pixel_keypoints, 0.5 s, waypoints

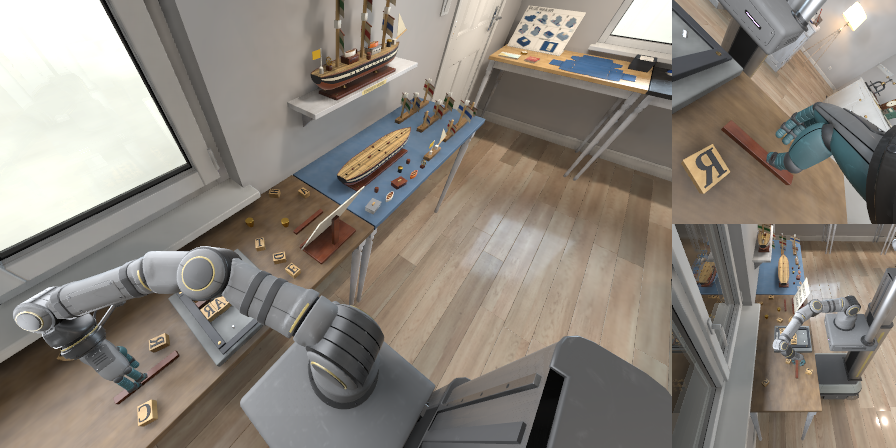R -441 327 563, 0 65 76, 71 54 -45, 23, tips 12 22 104, 18 57 105, 3 58 105. Base. Head -48 50. Camera 697, 0 -65 -76

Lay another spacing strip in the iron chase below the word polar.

R268702522301708520309734515t500499500i500501500m500500500 B500500500 E500500
